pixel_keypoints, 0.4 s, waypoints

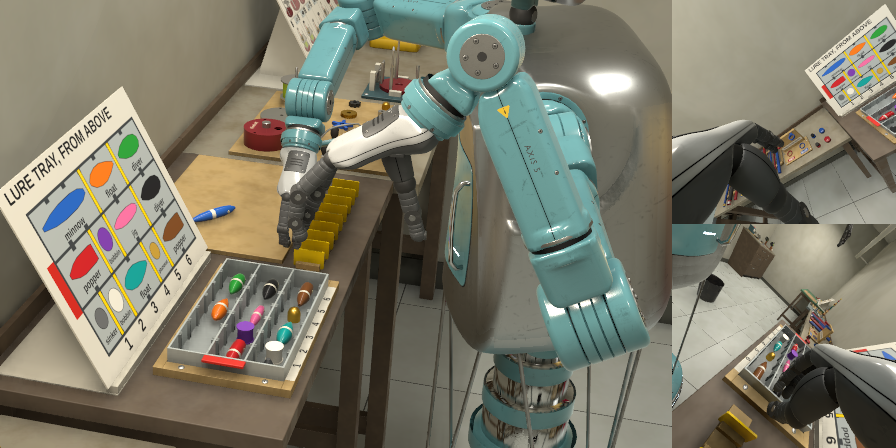R -64 20 1777, -7 92 38, -21 36 -91, 15, tips 16 31 124, 21 61 125, 4 62 125. L 24 3 1130, -5 89 45, 100 5 2, 96, tips 15 12 123, 21 -106 124, 4 -106 125. Base. Camera 900, 5 -89 -45

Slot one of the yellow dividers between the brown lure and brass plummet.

R477407515474507513469517516t499500500i500501500m500500500 B500500500
